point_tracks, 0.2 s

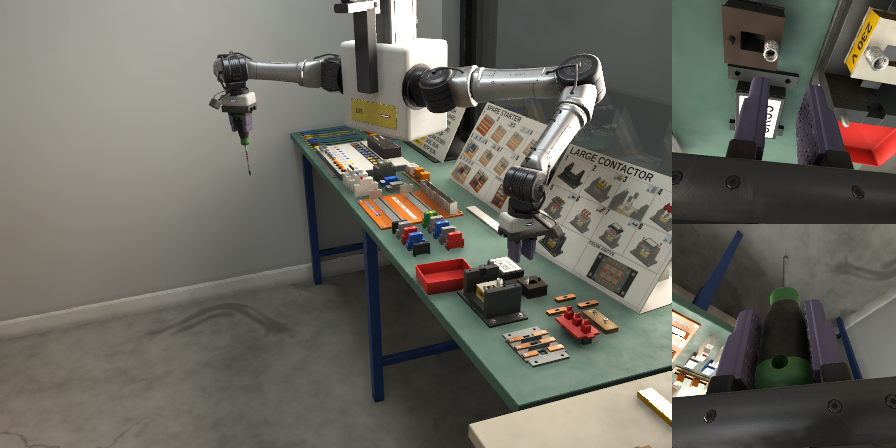R -291 -301 1846, 7 91 40, -92 -10 37, 31. L 433 69 1398, 7 91 40, -96 17 -22, 24. Base. Camera 763, -7 -91 -40
0: (235.7, 86.9, 1.798)
1: (248.1, 126.1, 1.837)
2: (233.7, 125.5, 1.856)
10: (522.7, 205.2, 1.350)
11: (511.5, 254.3, 1.393)
12: (528.2, 250.9, 1.403)
base: (0.000, 0.000, 0.000)

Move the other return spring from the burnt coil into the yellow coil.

0: (235.5, 86.7, 1.797)
1: (243.5, 125.8, 1.842)
2: (237.9, 125.6, 1.849)
10: (525.9, 210.9, 1.364)
11: (514.6, 259.3, 1.407)
12: (531.2, 255.9, 1.417)
